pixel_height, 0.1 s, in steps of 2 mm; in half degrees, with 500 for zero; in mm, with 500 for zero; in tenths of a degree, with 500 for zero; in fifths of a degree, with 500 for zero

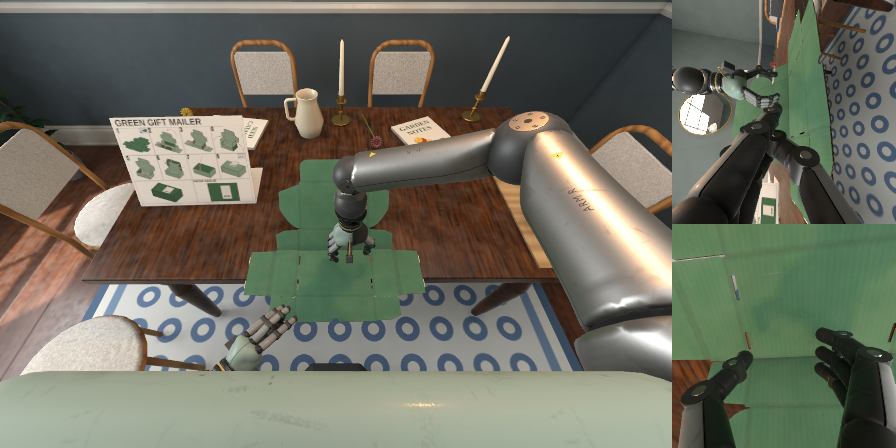R 45 673 369, 5 100 0, -100 5 -1, 72, tips 0 -46 145, 23 44 146, 0 44 146, -23 44 146. L -133 669 169, 66 15 74, -6 99 -15, 0, tips 0 -24 136, 23 -11 156, 0 -33 156, -23 -9 155. Base. Head 0 55. Camera 1498, 0 82 57, 100 0 0

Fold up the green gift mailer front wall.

R348255399500500500501t500500500m500500500r500500500 L280328407512504494500t500494495i500499501m500513500r500500500 B500500500 E500500
